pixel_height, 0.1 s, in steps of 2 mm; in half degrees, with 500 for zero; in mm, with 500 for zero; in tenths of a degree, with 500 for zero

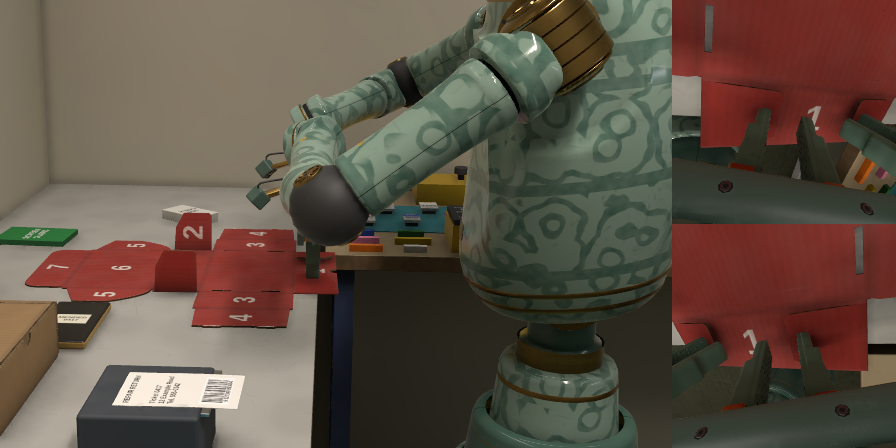R -26 433 1529, 1 94 -34, -2 34 94, 25. L -25 432 1437, 0 94 34, -2 -34 94, 26. Base. Camera 1260, 1 25 97, 100 -2 0

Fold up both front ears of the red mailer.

R313238421500500500501 L312253423500500500501 B500500500
